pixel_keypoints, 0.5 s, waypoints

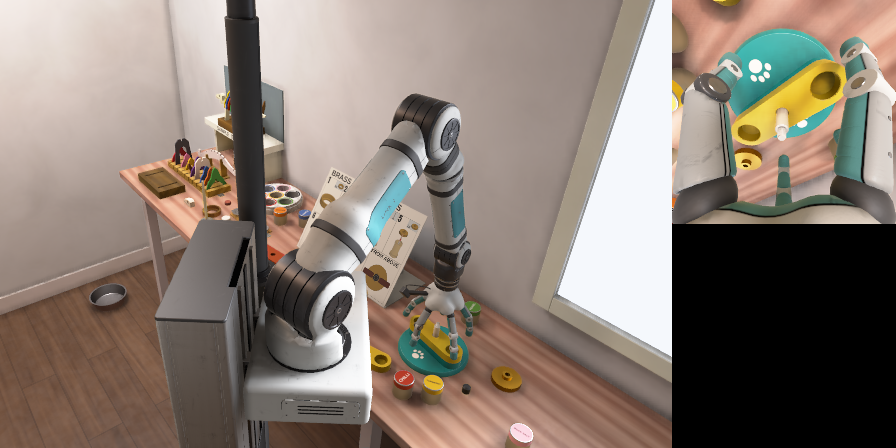R 267 277 1348, -3 85 52, 84 -26 48, 147, tips 0 -82 149, 91 -30 144, 48 66 149, -48 66 149, -89 -29 145. Base. Camera 1004, 4 -85 -52

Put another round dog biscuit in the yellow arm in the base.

R607597498576669496625633500t500500498i491503503m502504498r497504498l508503502
